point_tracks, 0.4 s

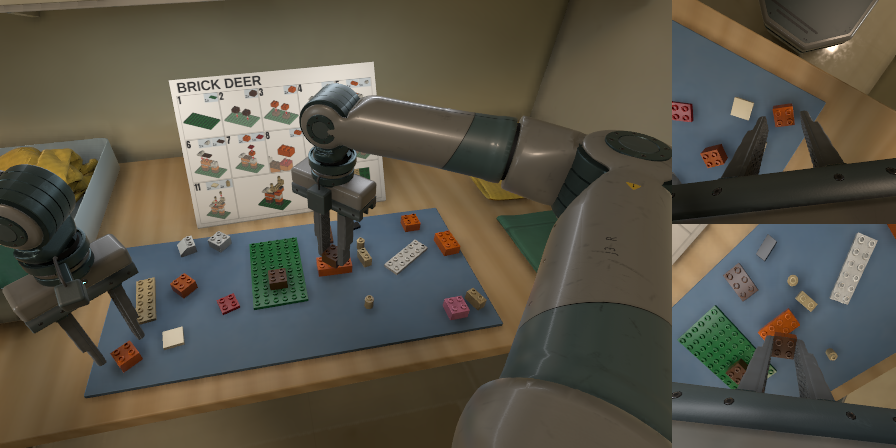R -4 50 712, 1 75 66, 82 38 -44, 31. L -323 174 595, 0 74 67, -68 49 -54, 48. Camera 585, -1 -74 -67
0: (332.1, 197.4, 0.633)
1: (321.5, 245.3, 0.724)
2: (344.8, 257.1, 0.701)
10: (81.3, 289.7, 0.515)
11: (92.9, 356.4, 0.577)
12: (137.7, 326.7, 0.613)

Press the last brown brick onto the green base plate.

0: (285.3, 188.4, 0.654)
1: (285.7, 241.0, 0.735)
2: (296.6, 241.4, 0.734)
10: (81.2, 289.8, 0.514)
11: (92.9, 356.5, 0.577)
12: (137.7, 326.7, 0.613)
